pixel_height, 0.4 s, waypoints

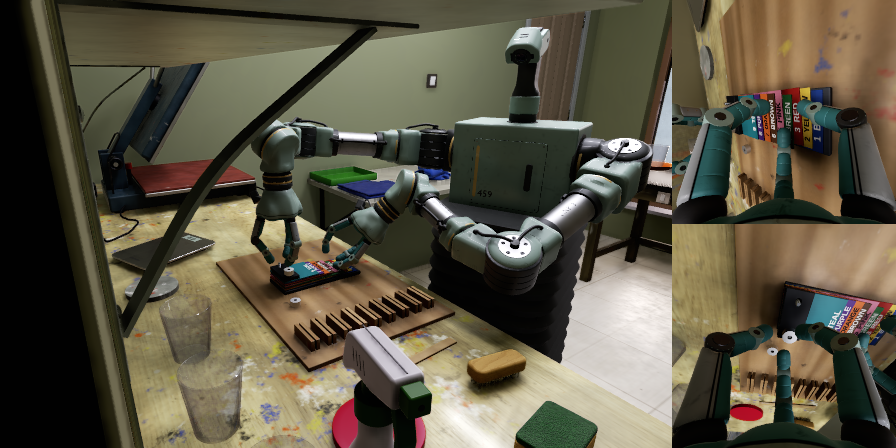R -118 356 840, 1 100 -2, 97 0 23, 31, tips 0 -23 147, 20 12 147, -21 11 147. L -4 399 935, -71 70 2, 47 45 76, 36, tips 0 25 146, 23 -13 146, -23 -13 146. Base. Camera 445, 0 32 95, 100 1 0

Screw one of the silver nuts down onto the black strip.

R278259091491429495501t500500500i500500500m500500500 L334259037499500499508t500507502i500500500m493505501 B500500500
